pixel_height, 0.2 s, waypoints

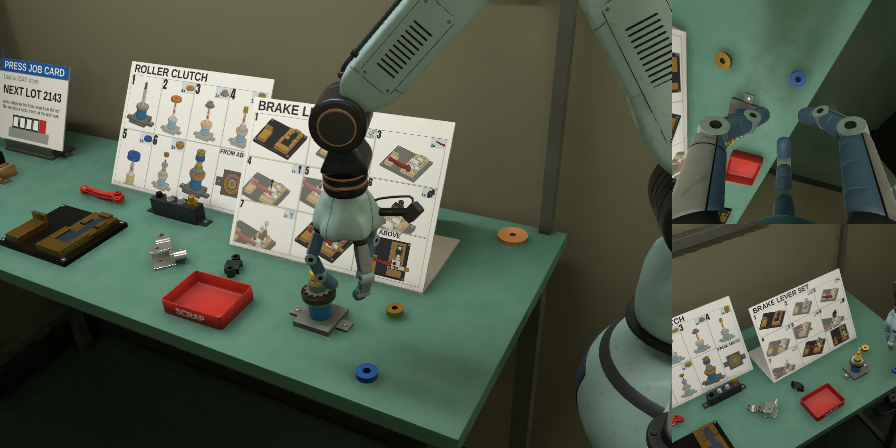R -17 561 795, -1 100 0, -59 -1 -80, 37, tips 0 -27 147, 22 14 146, -23 13 146. Base. Camera 714, -3 50 86, 100 7 0

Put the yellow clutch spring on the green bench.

R334262157500512499499t500500500i500500500m500500500 B500500500
